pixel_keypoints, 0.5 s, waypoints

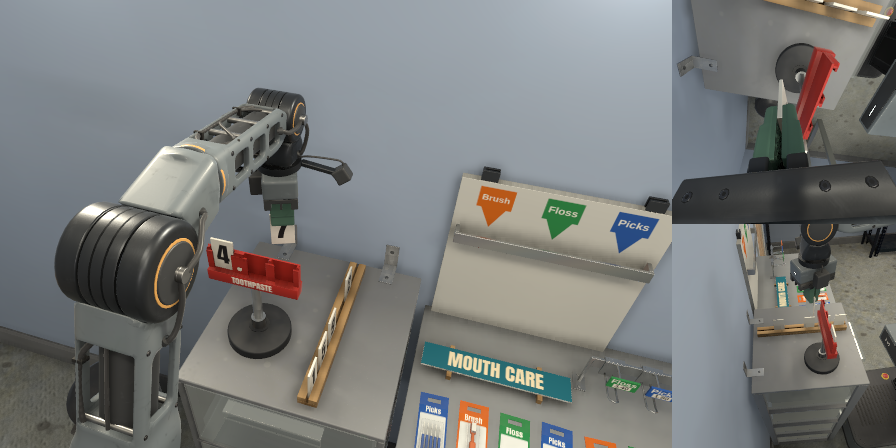R -90 -13 845, -2 76 64, 9 64 -76, 3. Camera 805, 3 -77 -64

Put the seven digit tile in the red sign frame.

R411404451420494453415503457
